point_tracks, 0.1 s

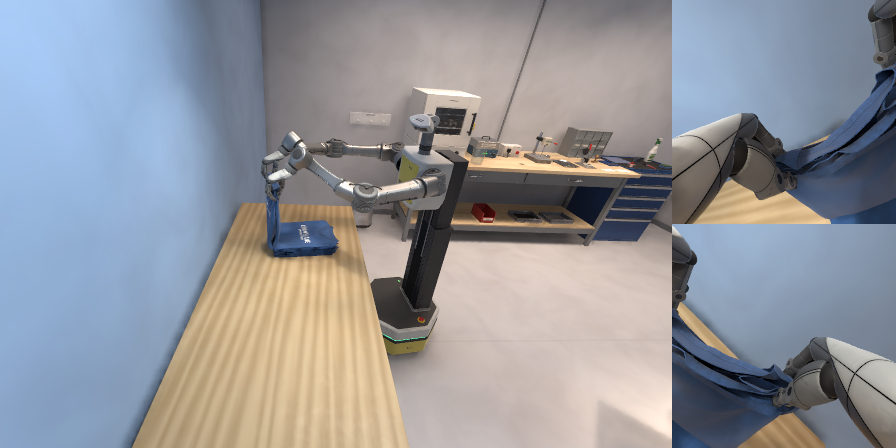R -348 -243 1603, -15 87 48, -95 1 -31, 1, tips 17 44 136, 26 60 136, 7 61 137, -11 53 132. L -293 -131 1438, -15 87 48, 95 -1 32, 4, tips 16 -36 136, 26 -54 136, 8 -56 136, -11 -53 132. Base. Camera 963, 7 -86 -50
0: (270.3, 155.0, 1.546)
1: (271.2, 177.1, 1.606)
2: (267.2, 177.0, 1.600)
3: (0.017, 0.044, 0.136)
4: (0.026, 0.060, 0.136)
5: (0.007, 0.061, 0.137)
6: (-0.011, 0.053, 0.132)
10: (274.8, 171.5, 1.381)
11: (275.9, 195.5, 1.442)
12: (270.8, 195.4, 1.434)
13: (0.016, -0.036, 0.136)
14: (0.026, -0.054, 0.136)
15: (0.008, -0.056, 0.136)
16: (-0.011, -0.053, 0.132)
base: (0.000, 0.000, 0.000)

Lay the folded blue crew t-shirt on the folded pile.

0: (270.9, 156.3, 1.550)
1: (271.6, 178.4, 1.610)
2: (267.8, 178.2, 1.604)
3: (0.022, 0.083, 0.117)
4: (0.021, 0.039, 0.127)
5: (0.006, 0.047, 0.130)
6: (-0.011, 0.052, 0.131)
10: (275.4, 172.8, 1.385)
11: (276.1, 196.6, 1.446)
12: (271.9, 196.6, 1.439)
13: (0.021, -0.074, 0.119)
14: (0.020, -0.034, 0.126)
15: (0.006, -0.046, 0.131)
16: (-0.011, -0.051, 0.132)
